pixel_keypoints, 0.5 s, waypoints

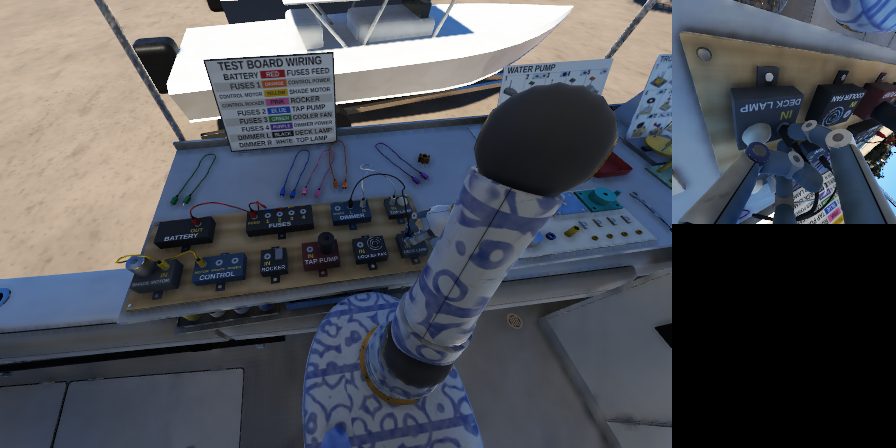R 211 37 698, -52 38 77, -82 -48 -32, 21, tips 0 28 102, 12 7 144, -12 7 143. Base. Head -8 55. Camera 649, 0 -58 -82

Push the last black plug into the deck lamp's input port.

R607495509579526510565513505t500500501i508505498m491505498 B500500500 E500499
